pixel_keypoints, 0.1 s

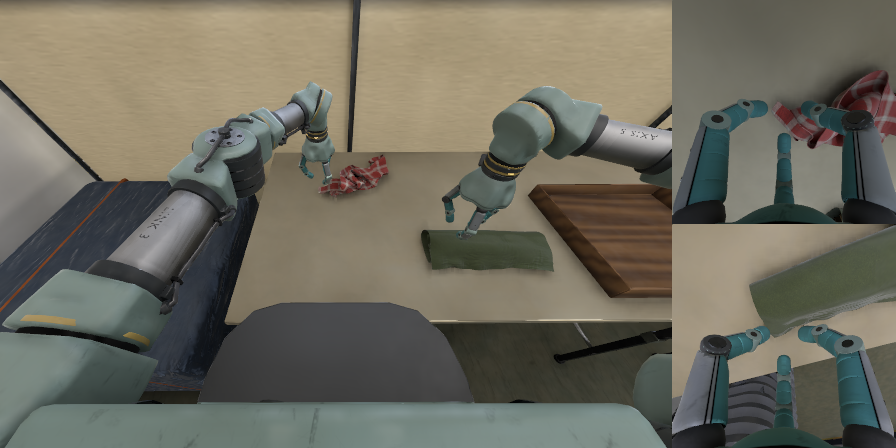R 290 1 517, 0 64 77, 64 59 -49, 38, tips 0 -27 147, 23 14 147, -23 13 147. L -51 -163 736, 0 51 86, 50 -74 44, 45, tips 0 31 146, 26 -15 147, -26 -15 147. Base. Head 0 50. Camera 528, 0 -64 -77

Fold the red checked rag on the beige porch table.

R651439500t500500500i500500500m500500500 L481381501488418498479434504t500500500i500500500m500499500 B500500500
